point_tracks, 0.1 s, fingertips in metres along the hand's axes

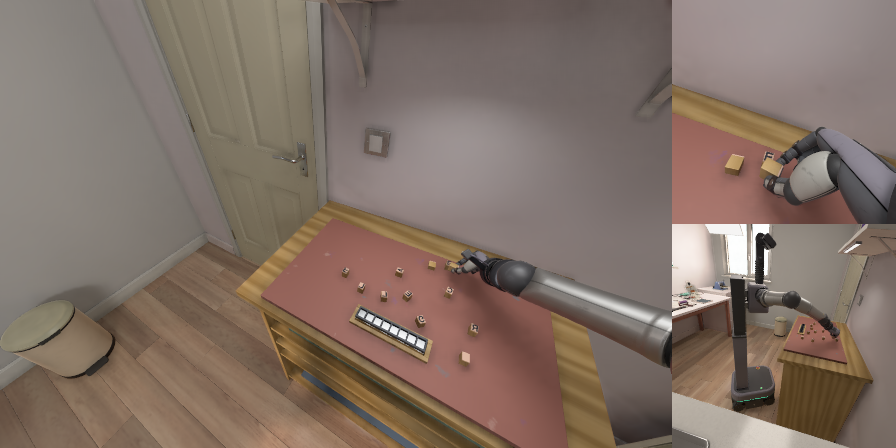R 343 124 667, -41 42 81, 64 -50 58, 5, tips 13 26 104, 13 50 105, 5 37 55, -8 35 49. Base. Head 0 40. Camera 1442, 0 -76 -64
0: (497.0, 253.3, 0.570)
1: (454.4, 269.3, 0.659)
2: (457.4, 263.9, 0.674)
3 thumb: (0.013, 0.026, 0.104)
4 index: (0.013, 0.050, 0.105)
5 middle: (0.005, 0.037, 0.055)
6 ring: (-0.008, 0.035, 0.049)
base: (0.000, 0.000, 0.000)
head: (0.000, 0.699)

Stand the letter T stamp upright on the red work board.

0: (491.7, 248.0, 0.552)
1: (454.7, 270.5, 0.640)
2: (457.2, 266.1, 0.652)
3 thumb: (0.013, 0.032, 0.102)
4 index: (0.014, 0.045, 0.103)
6 ring: (-0.008, 0.034, 0.049)
head: (0.001, 0.700)
